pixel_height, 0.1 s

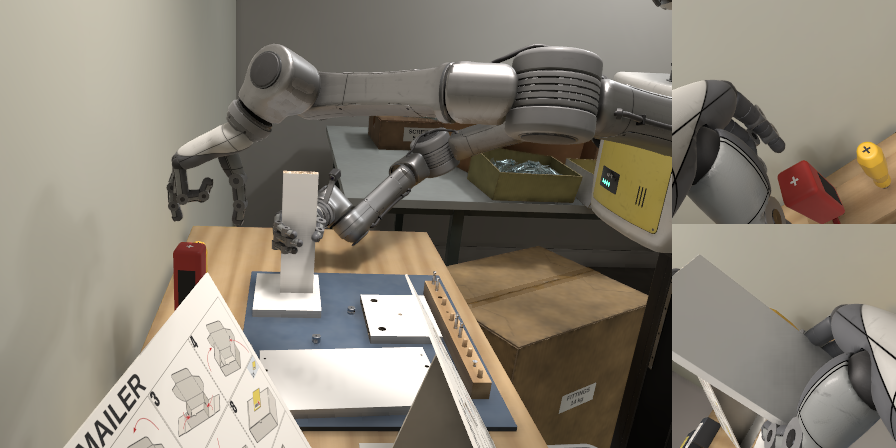R -37 435 1089, 27 4 -96, -96 1 -27, 22, tips 15 28 131, 25 71 132, 7 60 133, -10 68 128. L -175 314 863, 0 100 4, 100 0 2, 50, tips 11 -4 134, 16 -93 136, 6 -47 80, -11 -43 71. Base. Camera 590, 2 35 94, 100 -6 0

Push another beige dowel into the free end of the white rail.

R302237153500501500485t493538485i499486497m499494497r500497500 L237206280493492498487t502490500i500509500m500500500r500500500 B500500500
